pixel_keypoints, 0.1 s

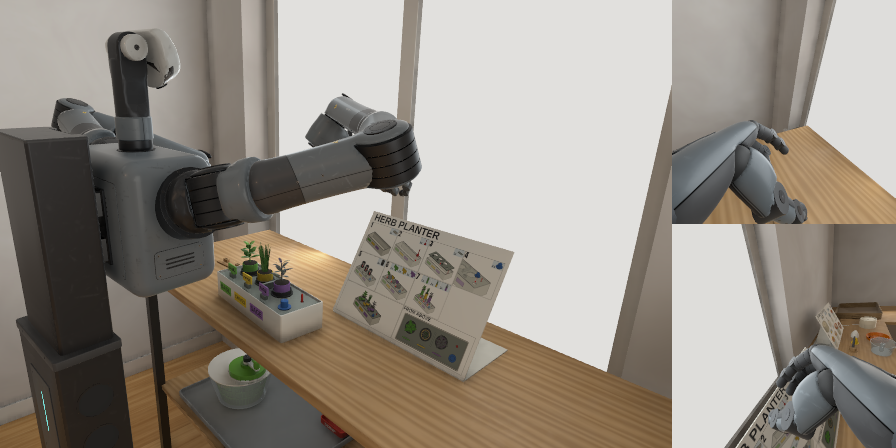R 143 -92 1142, 38 52 76, 82 18 -54, 30, tips 17 24 124, 26 70 125, 6 70 125, -13 40 67. L -337 -32 1497, 56 62 54, 50 27 -82, 45, tips 17 -4 124, 27 -88 125, 6 -44 75, -13 -41 66. Camera 616, 3 -96 -29

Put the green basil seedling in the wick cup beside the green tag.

R542396500547440502567445498t500500500i500500500m500501500r500500499 L368444503399481509388474510t500500500i500500500m500500500r500500499
